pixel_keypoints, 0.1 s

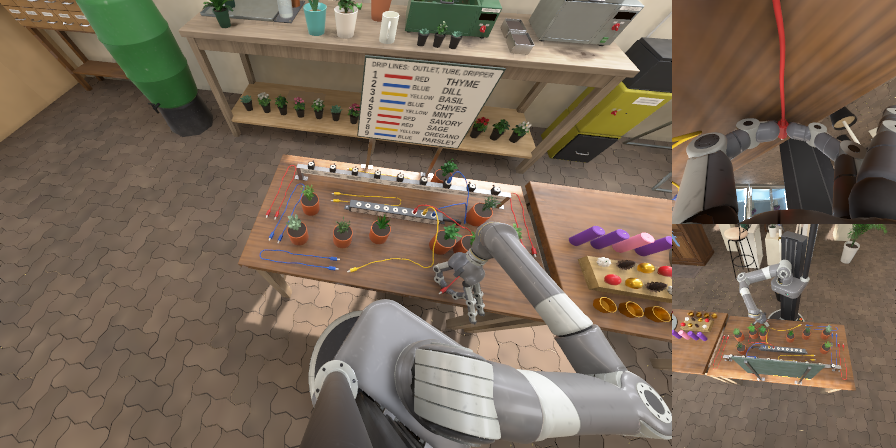R 409 244 837, -22 74 63, 55 63 -55, 8, tips 0 -18 157, 30 125 157, 0 13 160, -30 124 157. Base. Head 35 61. Camera 858, 0 -49 -87

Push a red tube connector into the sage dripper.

R626566500606593496610598503t500502499i500496503m500495497r500496504 B500500500
